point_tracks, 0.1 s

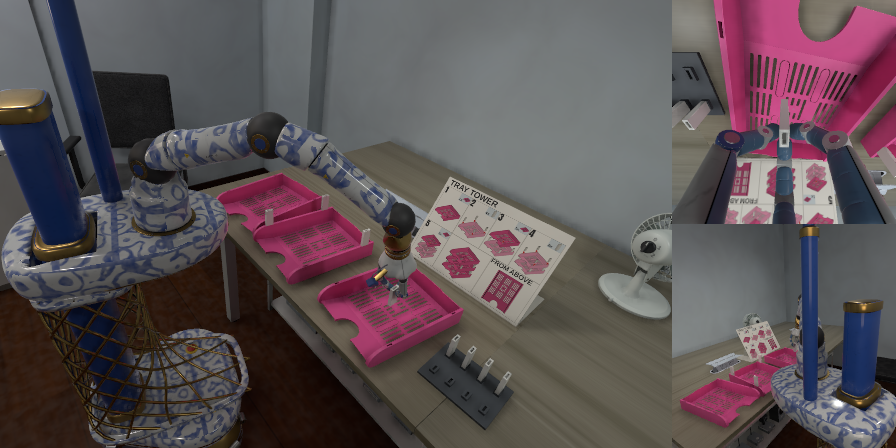R 160 168 999, 10 71 70, -22 -67 71, 7, tips 0 -12 146, 11 7 146, -8 5 145. Base. Camera 822, 10 -82 -56
0: (396.5, 258.0, 0.915)
1: (397.8, 291.5, 0.990)
2: (394.3, 283.3, 1.009)
3: (0.000, -0.012, 0.146)
4: (0.011, 0.007, 0.146)
5: (-0.008, 0.005, 0.145)
base: (0.000, 0.000, 0.000)

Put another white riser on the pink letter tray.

0: (381.5, 249.6, 0.934)
1: (383.3, 282.4, 1.010)
2: (381.1, 276.6, 1.025)
3: (0.000, -0.009, 0.145)
4: (0.006, 0.003, 0.143)
5: (-0.005, 0.004, 0.143)
